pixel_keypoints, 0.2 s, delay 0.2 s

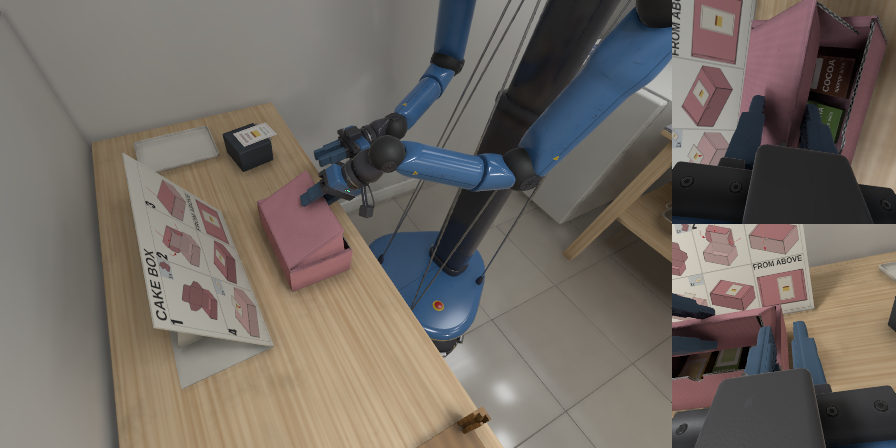R -39 -174 903, -89 41 -20, -45 -71 55, 19. L -57 -54 833, -73 40 56, 66 16 74, 36. Base. Camera 745, 4 -63 -77

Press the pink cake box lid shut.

R524375500487406500481393500 L515434516489474523467463506 B500500500
